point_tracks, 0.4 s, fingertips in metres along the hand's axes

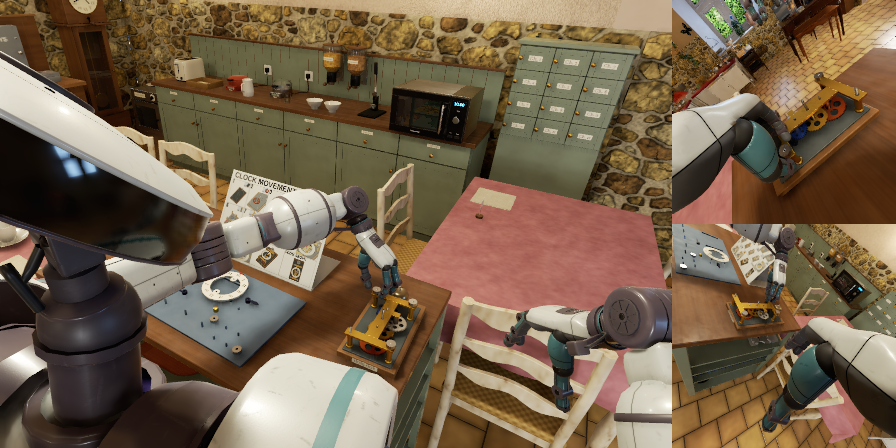R 364 260 743, -3 87 50, -21 -49 84, 119, tips 21 -14 152, 30 130 154, 6 130 155. L 115 180 1166, 0 87 49, -78 -30 55, 32, tips 21 -32 153, 33 -84 155, 9 -84 154. Base. Camera 837, 3 -86 -50
0: (555.2, 316.7, 0.683)
1: (561.2, 399.2, 0.685)
2: (513.2, 338.4, 0.802)
3 thumb: (0.021, -0.014, 0.152)
4 index: (0.030, 0.130, 0.154)
5 middle: (0.006, 0.130, 0.155)
10: (377.4, 250.6, 1.107)
11: (367.8, 282.5, 1.180)
12: (383.1, 289.6, 1.151)
13 thumb: (0.021, -0.032, 0.153)
14 index: (0.033, -0.084, 0.155)
15 middle: (0.009, -0.084, 0.154)
base: (0.000, 0.000, 0.000)

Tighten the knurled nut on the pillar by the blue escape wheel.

0: (555.1, 316.7, 0.684)
1: (561.1, 399.2, 0.685)
2: (513.2, 338.4, 0.802)
10: (377.7, 250.9, 1.107)
11: (367.4, 284.0, 1.174)
12: (383.1, 288.5, 1.157)
13 thumb: (0.021, -0.034, 0.153)
14 index: (0.033, -0.081, 0.154)
15 middle: (0.009, -0.082, 0.154)
